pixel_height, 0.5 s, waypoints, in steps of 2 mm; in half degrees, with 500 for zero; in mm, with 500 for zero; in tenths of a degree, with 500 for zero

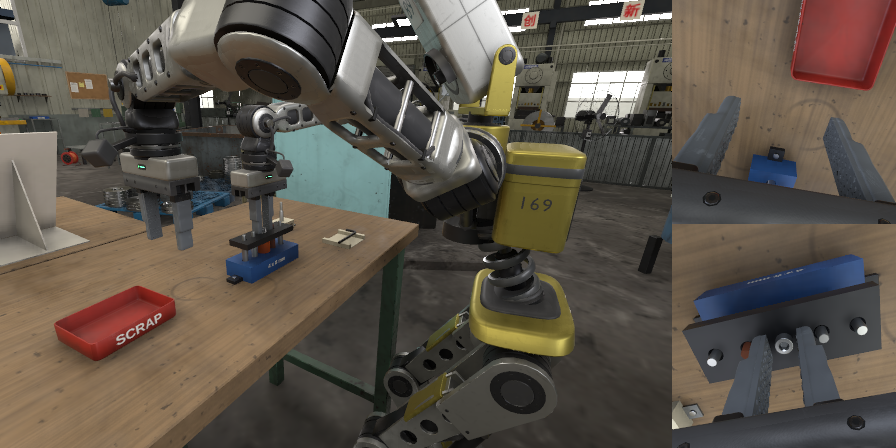R -150 239 679, 0 100 0, -53 0 -85, 20. L -248 188 482, 0 100 0, -85 0 52, 64. Base. Camera 1181, 1 32 95, 100 -2 0

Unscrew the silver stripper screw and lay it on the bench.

R261225471500635500500 L168235497 B500500500
